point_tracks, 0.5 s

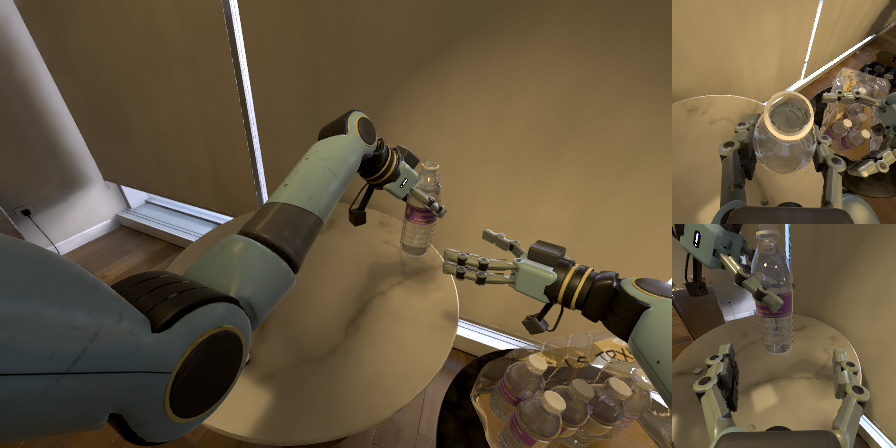R 236 40 497, -59 -29 76, 80 -33 50, 104. L 181 -39 531, 71 36 60, 40 50 -77, 57. Head 25 33. Camera 1351, 0 -84 -55
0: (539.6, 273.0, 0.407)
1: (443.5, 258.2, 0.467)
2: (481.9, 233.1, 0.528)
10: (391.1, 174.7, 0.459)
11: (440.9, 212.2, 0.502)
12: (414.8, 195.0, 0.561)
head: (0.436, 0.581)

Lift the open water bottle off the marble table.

0: (539.6, 272.9, 0.407)
1: (443.5, 258.2, 0.466)
2: (481.9, 233.1, 0.528)
10: (398.8, 170.5, 0.456)
11: (448.6, 209.0, 0.497)
12: (423.0, 192.0, 0.555)
head: (0.437, 0.582)
